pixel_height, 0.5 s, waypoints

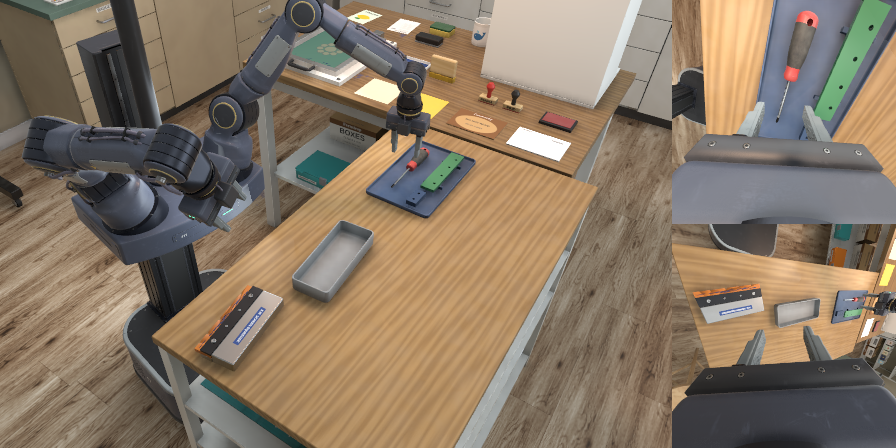R -187 669 792, 22 87 45, 39 -50 77, 55. L 203 899 1334, 2 100 4, 91 0 -41, 55. Camera 996, 0 66 75, 100 -1 0

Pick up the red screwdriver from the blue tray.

R231210328500500500500 L414151076502524500500
